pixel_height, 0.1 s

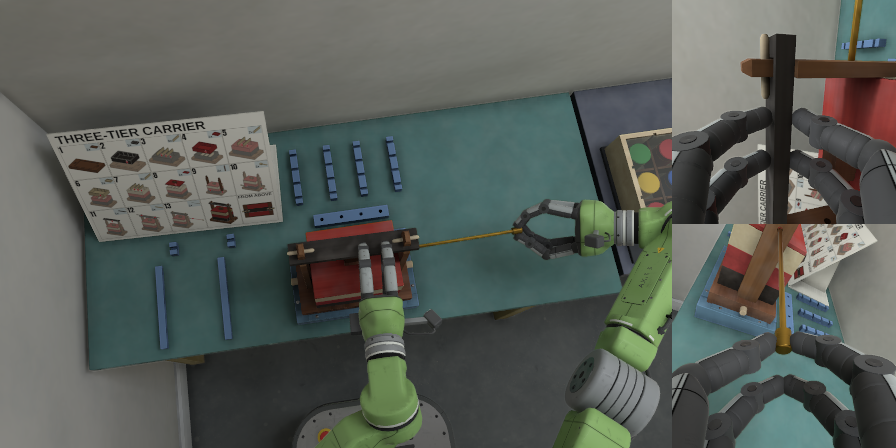R 327 1038 278, -90 43 12, -12 -50 86, 6, tips 18 -11 146, 18 11 146, -18 4 146, -18 -5 145. L 56 965 212, -6 29 95, 5 96 -29, 13, tips 19 13 146, 18 -16 147, -18 -18 146, -18 10 147. Base. Camera 1235, -1 96 26, 100 1 0

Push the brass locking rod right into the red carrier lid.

R522226197500500500494t500521489i500470482m500469479r500530480 L373254270500500500487t500484494i500521490m500520492r500481489 B500500500
